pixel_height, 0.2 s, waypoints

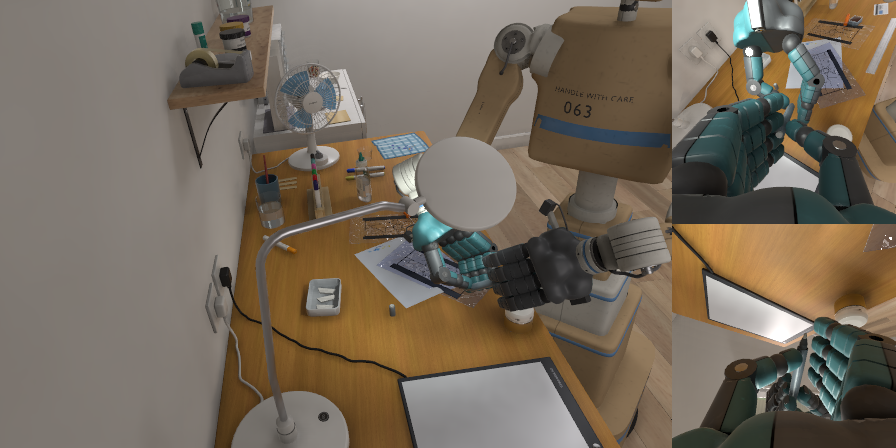R 192 720 821, 30 75 -59, 82 12 56, 15, tips 0 11 165, 43 52 185, 14 52 185, -14 52 185, -43 52 185. L 262 664 771, -58 63 52, 78 24 58, 1, tips 0 16 179, 43 -11 183, 14 -11 183, -14 -11 183, -43 -11 183. Camera 882, -6 54 84, 99 11 0

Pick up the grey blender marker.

R460276178500500500502t500500500i500502499m500502499r500502499l500502499 L504278218500500500499t500480491i500508497m500507497r500507497l500508497
